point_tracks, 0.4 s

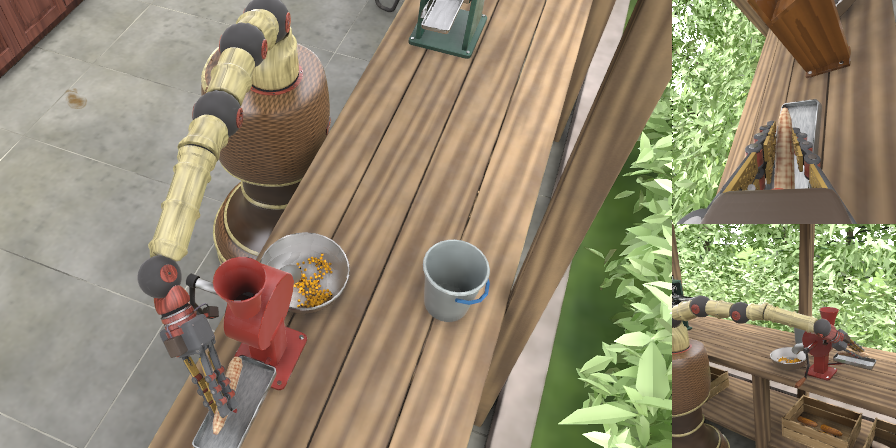R -230 355 1249, 40 91 8, -79 30 54, 24. Camera 2161, 0 -59 -81
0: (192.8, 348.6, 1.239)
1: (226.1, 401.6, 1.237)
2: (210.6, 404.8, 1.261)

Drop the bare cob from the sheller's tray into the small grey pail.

0: (192.3, 346.9, 1.234)
1: (222.0, 400.9, 1.237)
2: (214.8, 402.4, 1.249)
